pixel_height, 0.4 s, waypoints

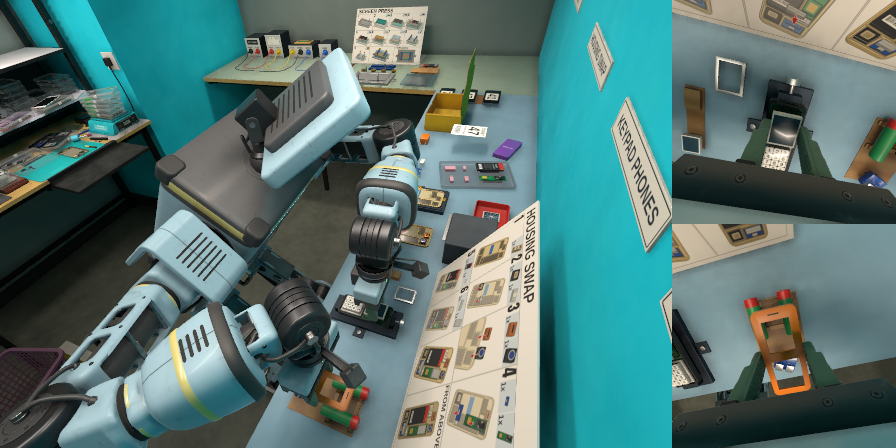R -90 584 246, 0 100 -1, -41 -1 -91, 49. L 22 618 413, 0 100 0, -40 0 -92, 35. Base. Camera 672, -7 67 74, 99 10 0

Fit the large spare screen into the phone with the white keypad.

R318381088500500500490 L376308044500500500496 B500500500
